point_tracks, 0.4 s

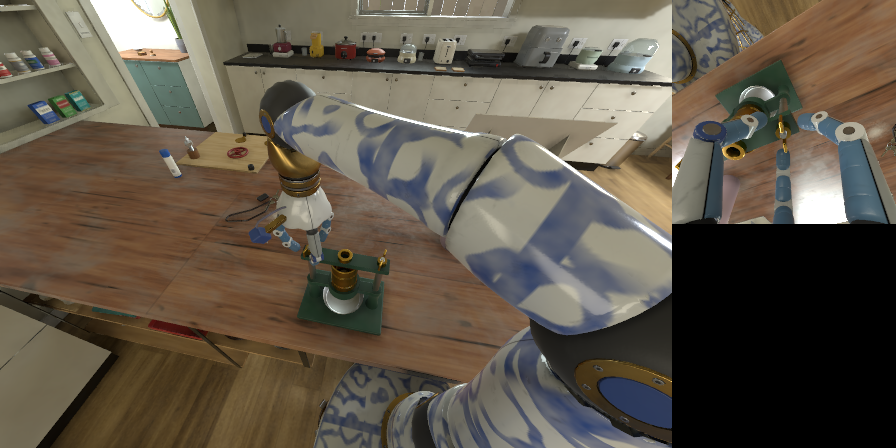R -53 46 455, 0 70 72, -38 -67 64, 46, tips 0 -30 146, 23 13 146, -32 17 146. Base. Head 11 46. Camera 557, 0 -70 -72
0: (302.0, 199.6, 0.369)
1: (313.4, 258.8, 0.433)
2: (303.4, 234.5, 0.476)
3: (0.000, -0.030, 0.146)
4: (0.023, 0.013, 0.146)
5: (-0.032, 0.017, 0.146)
base: (0.000, 0.000, 0.000)
head: (0.192, 0.798)

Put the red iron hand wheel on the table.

0: (299.0, 178.9, 0.338)
1: (311.0, 244.3, 0.406)
2: (301.7, 222.4, 0.443)
3: (0.000, -0.028, 0.146)
5: (-0.024, 0.013, 0.147)
